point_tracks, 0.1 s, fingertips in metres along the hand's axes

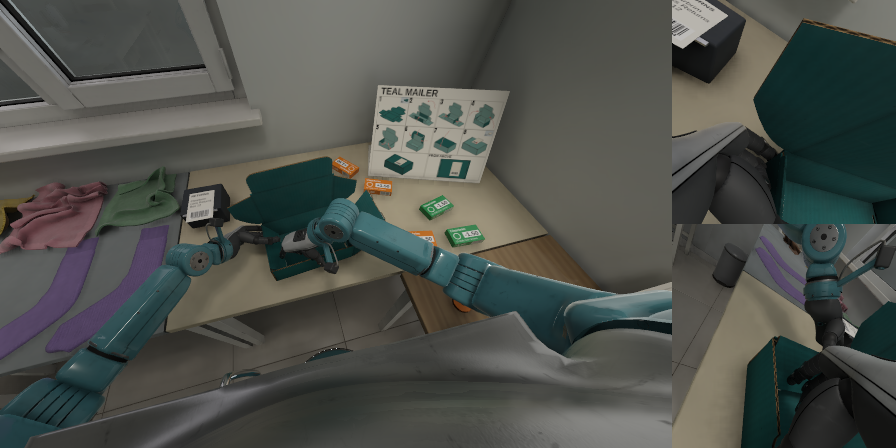R -94 98 619, 2 57 82, -98 -16 14, 71, tips 15 -12 123, 15 105 124, 6 43 74. L -187 31 658, 89 -1 46, 44 29 -85, 47, tips 16 -6 123, 16 -92 126, 7 -44 71. Base. Head -13 56. Camera 616, 0 -56 -83
0: (293.4, 235.8, 0.521)
1: (316.7, 261.6, 0.613)
2: (285.2, 255.5, 0.625)
3 thumb: (0.015, -0.012, 0.123)
4 index: (0.015, 0.105, 0.124)
5 middle: (0.006, 0.043, 0.074)
10: (226.0, 234.6, 0.603)
11: (273.8, 237.4, 0.630)
12: (269.2, 229.8, 0.687)
13 thumb: (0.016, -0.006, 0.123)
14 index: (0.016, -0.092, 0.126)
15 middle: (0.007, -0.044, 0.071)
base: (0.000, 0.000, 0.000)
head: (-0.220, 0.971)

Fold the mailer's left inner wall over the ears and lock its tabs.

0: (287.1, 240.6, 0.527)
1: (310.4, 265.3, 0.620)
2: (280.0, 259.4, 0.631)
3 thumb: (0.014, -0.010, 0.123)
4 index: (0.016, 0.106, 0.123)
5 middle: (0.006, 0.044, 0.074)
10: (225.4, 234.4, 0.598)
11: (273.7, 235.8, 0.627)
12: (268.6, 228.7, 0.683)
13 thumb: (0.016, -0.004, 0.124)
14 index: (0.016, -0.090, 0.126)
15 middle: (0.007, -0.044, 0.073)
